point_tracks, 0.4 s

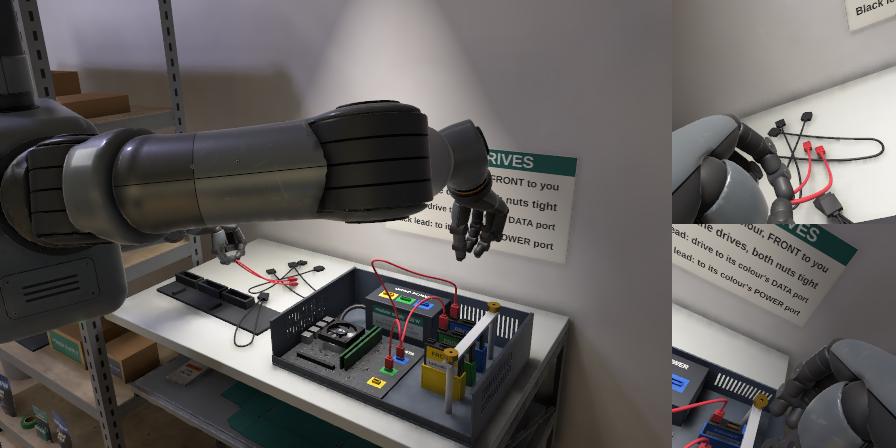R 222 42 924, -7 91 42, 73 -24 64, 19, tips 17 29 123, 25 65 125, 6 64 125, -13 40 67. L -238 88 1300, 33 90 28, -39 40 -83, 0, tips 18 -38 107, 24 -50 109, 6 -44 66, -13 -42 58. Base. Camera 636, -3 -94 -34
0: (479.9, 181.1, 0.874)
1: (460.0, 251.0, 0.912)
2: (473.2, 244.9, 0.937)
3: (0.017, 0.029, 0.123)
4: (0.025, 0.065, 0.125)
5: (0.006, 0.064, 0.125)
6: (-0.013, 0.040, 0.067)
10: (215.0, 214.1, 1.267)
11: (232.4, 262.0, 1.292)
12: (236.9, 258.2, 1.308)
13: (0.018, -0.038, 0.107)
14: (0.024, -0.050, 0.109)
15: (0.006, -0.044, 0.066)
16: (-0.013, -0.042, 0.058)
base: (0.000, 0.000, 0.000)

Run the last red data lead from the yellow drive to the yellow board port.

0: (479.8, 181.0, 0.874)
1: (458.7, 251.6, 0.909)
2: (474.3, 244.3, 0.939)
3: (0.017, 0.025, 0.123)
4: (0.025, 0.068, 0.125)
5: (0.006, 0.068, 0.125)
6: (-0.013, 0.040, 0.066)
10: (216.7, 210.8, 1.270)
11: (233.9, 258.7, 1.295)
12: (238.5, 254.9, 1.312)
13: (0.018, -0.041, 0.106)
14: (0.024, -0.046, 0.107)
16: (-0.013, -0.041, 0.059)
